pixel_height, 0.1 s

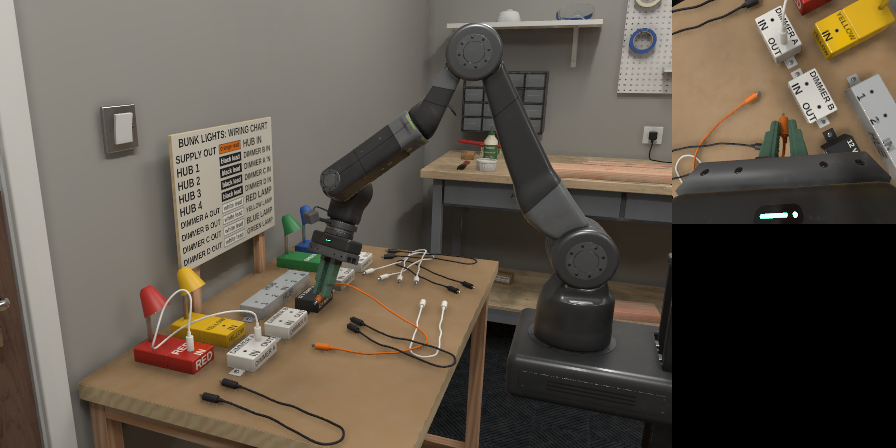R -32 476 1175, -29 92 -28, -70 0 71, 12. Base. Camera 567, 0 27 96, 100 1 0

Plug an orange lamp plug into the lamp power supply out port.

R320284097513479488488 B500500500
